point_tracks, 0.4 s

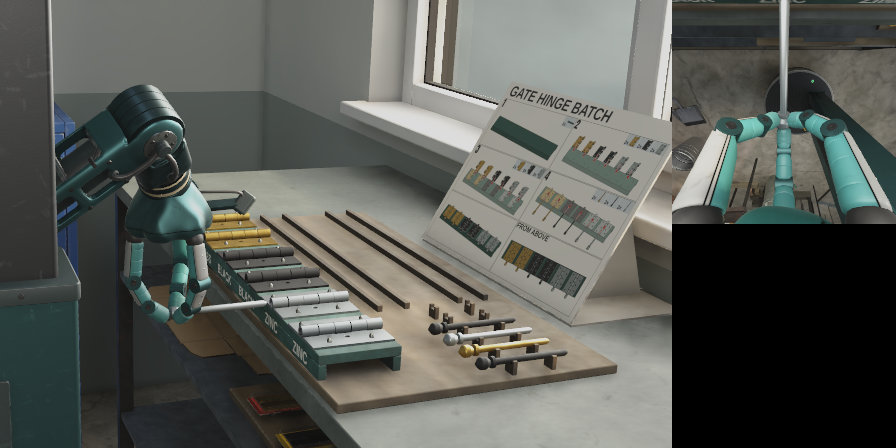R -191 99 1204, -1 96 28, -12 28 -95, 9, tips 0 -14 151, 11 6 152, -10 6 151. Base. Camera 476, 5 -96 -26
0: (167.5, 208.6, 1.170)
1: (174.8, 303.5, 1.217)
2: (168.1, 312.3, 1.190)
3: (0.000, -0.014, 0.151)
4: (0.011, 0.006, 0.152)
5: (-0.010, 0.006, 0.151)
base: (0.000, 0.000, 0.000)

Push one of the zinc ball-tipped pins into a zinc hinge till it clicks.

0: (168.6, 208.9, 1.171)
1: (176.0, 303.3, 1.219)
2: (169.0, 312.8, 1.190)
3: (0.000, 0.007, 0.139)
4: (-0.016, -0.009, 0.131)
5: (0.015, -0.010, 0.133)
